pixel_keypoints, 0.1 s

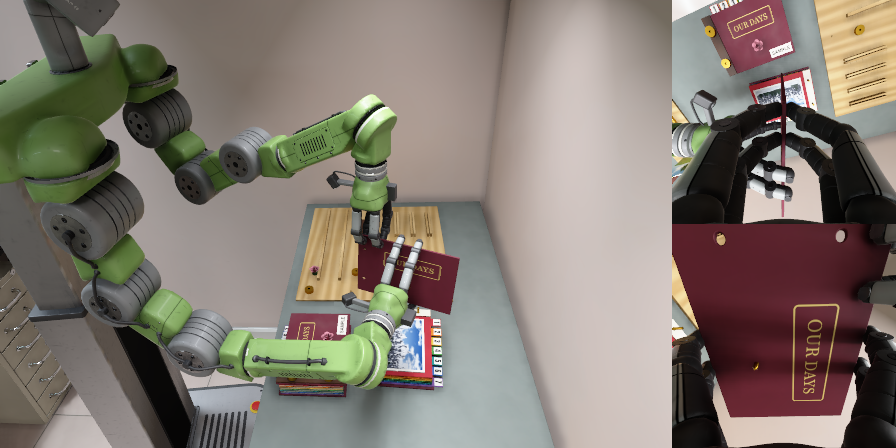R 148 103 984, 43 -52 74, -2 -82 -57, 126, tips 18 -81 142, 18 82 142, -18 82 142, -18 -82 142. L 75 29 967, 6 82 57, 42 -54 73, 0, tips 18 7 146, 18 -8 146, -18 -7 146, -18 7 146. Base. Camera 904, -7 -82 -57

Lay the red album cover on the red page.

R549628500567611500572531500t500513505i500478508m500478507r500523508 L534445500537516500534524500t500501500i500499500m500499500r500501500 B500500500
